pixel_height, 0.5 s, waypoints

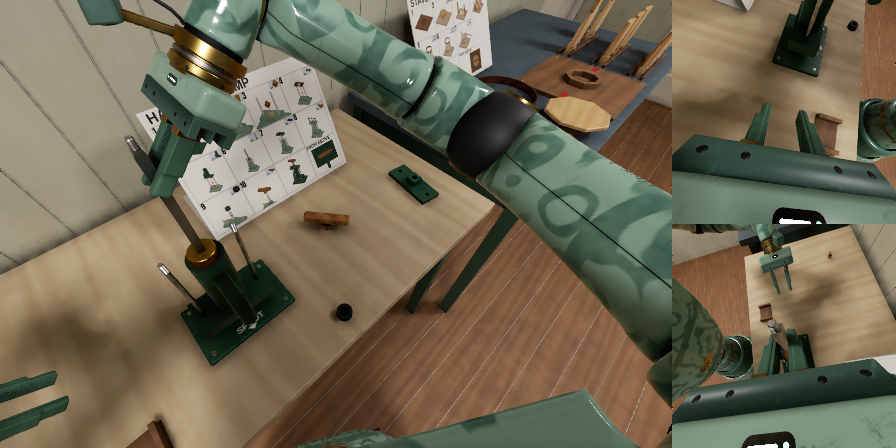R -195 230 240, -51 72 -47, -67 1 74, 12. L -393 465 67, 48 71 52, 74 0 -67, 36. Base. Head -12 52. Camera 583, 0 79 62, 100 0 0

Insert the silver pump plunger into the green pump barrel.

R182216290500500500488 L049393119 B500500500
